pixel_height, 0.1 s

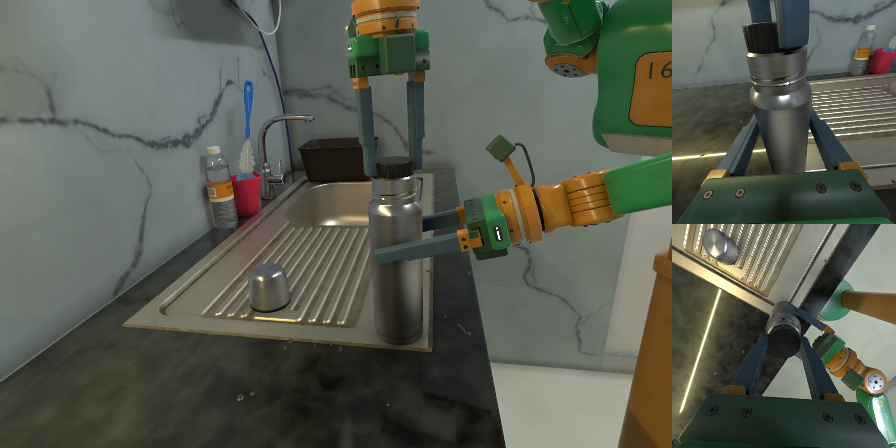R 60 101 470, 3 100 0, 98 -3 20, 45. L 53 205 471, -94 26 24, 25 -1 97, 65. Camera 342, -3 35 94, 100 7 0

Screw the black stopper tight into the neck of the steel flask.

R391161240502545501490 L389242136500500499490
